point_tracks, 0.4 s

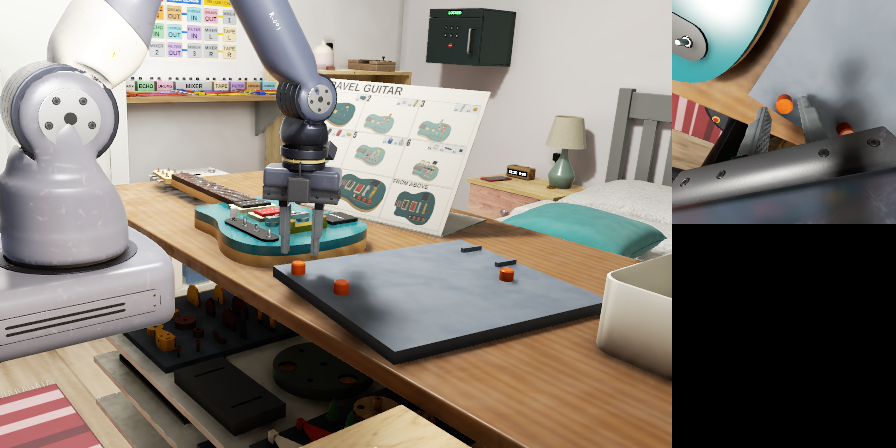R -54 33 995, -6 96 26, 99 8 -9, 34. Base. Camera 354, 4 -96 -26
0: (302.5, 166.9, 0.963)
1: (281.5, 243.3, 0.997)
2: (316.8, 246.3, 0.992)
base: (0.000, 0.000, 0.000)

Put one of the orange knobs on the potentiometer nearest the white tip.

0: (301.4, 170.0, 0.964)
1: (281.2, 246.5, 0.998)
2: (316.5, 249.2, 0.993)
